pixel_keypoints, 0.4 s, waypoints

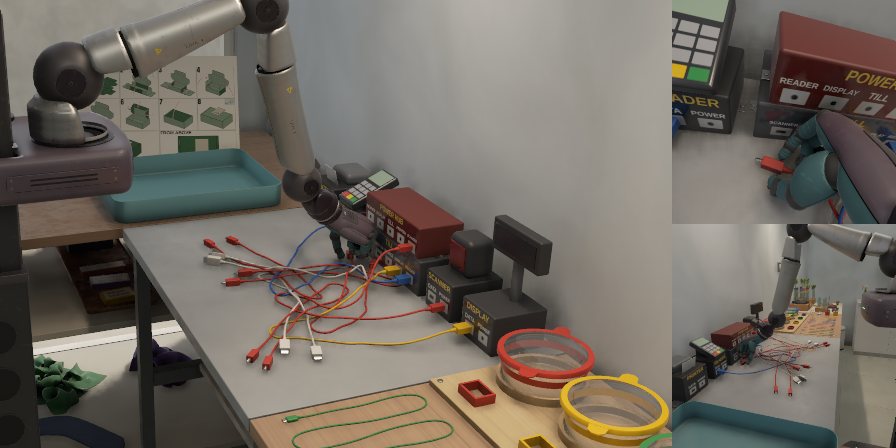R 31 61 2030, -7 73 68, 99 0 11, 12, tips 15 28 124, 15 65 125, 6 44 74, -10 41 66, -21 39 60. Base. Camera 799, 4 -93 -36

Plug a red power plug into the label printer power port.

R519479500508542500519542500t500507500i501492500m500499500r500500499l500500500
